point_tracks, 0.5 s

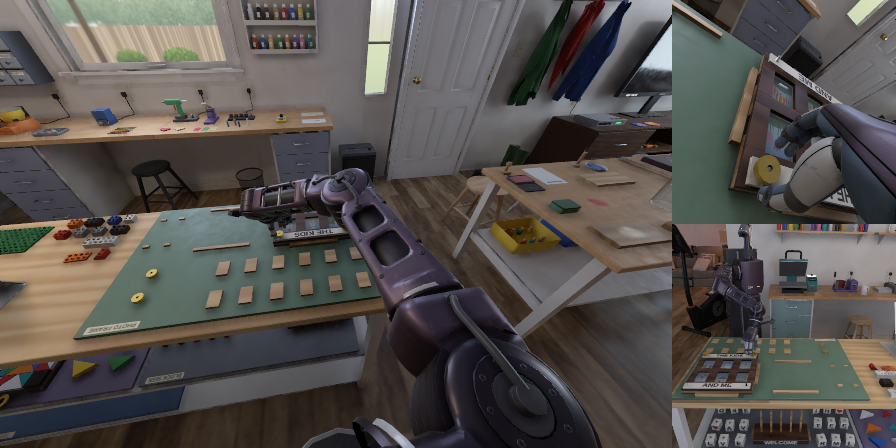R -186 20 729, 0 75 66, 21 -65 73, 40, tips 12 13 105, 20 66 105, 5 66 106, -8 34 54, -18 33 49. Base. Camera 563, 0 -76 -65
0: (270.8, 198.9, 0.650)
1: (274.0, 235.6, 0.707)
2: (281.5, 223.2, 0.751)
3: (0.012, 0.013, 0.105)
4: (0.020, 0.066, 0.105)
5: (0.005, 0.066, 0.106)
6: (-0.008, 0.034, 0.054)
7: (-0.018, 0.033, 0.049)
base: (0.000, 0.000, 0.000)

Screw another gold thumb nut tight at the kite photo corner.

0: (268.9, 191.1, 0.631)
1: (272.5, 229.4, 0.688)
2: (280.2, 217.2, 0.733)
3: (0.012, 0.013, 0.104)
6: (-0.008, 0.034, 0.055)
base: (0.000, 0.000, -0.001)
